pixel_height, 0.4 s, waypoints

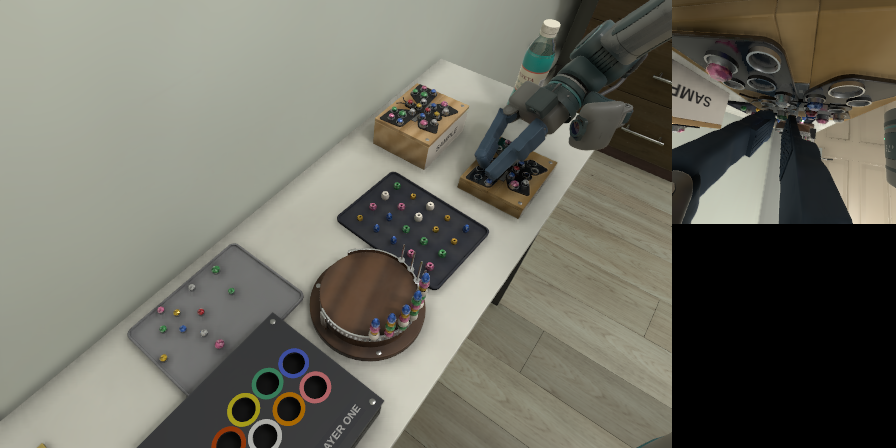R 248 517 527, -70 50 -51, 54 -11 -84, 13. Base. Camera 565, 0 78 63, 100 0 0

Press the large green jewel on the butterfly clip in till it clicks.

R493159060509500505500 B500500500
